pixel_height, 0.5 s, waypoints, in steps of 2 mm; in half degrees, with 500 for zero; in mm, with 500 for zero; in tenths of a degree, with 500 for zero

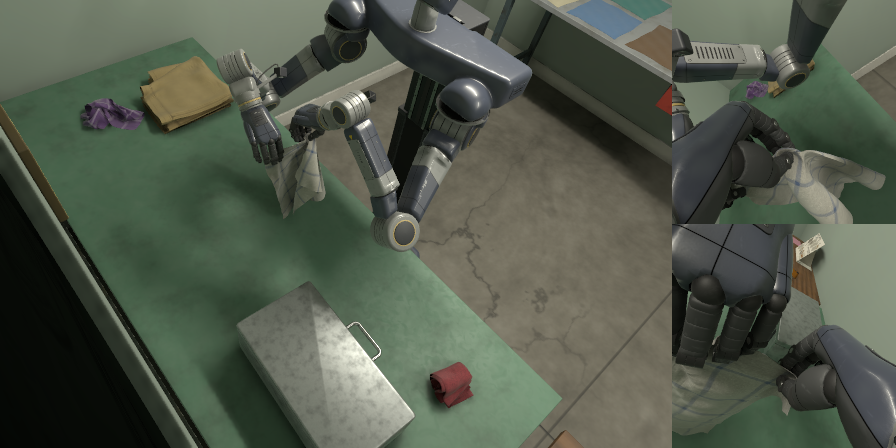R -68 915 874, 19 98 -8, 45 -16 -88, 0, tips 14 50 120, 22 55 126, 4 54 125, -12 49 122, -27 51 109. L 20 898 935, -7 100 7, 68 10 -73, 0, tips 15 -48 121, 21 -59 126, 4 -57 125, -13 -53 122, -27 -54 109. Base. Camera 2041, 8 80 59, 100 -10 0

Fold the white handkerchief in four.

R278149572499478516500t504517491i498484493m501493497r500500500l500500500 L313132571500506499500t503482491i499517493m500507497r500500500l500500500 B500500500
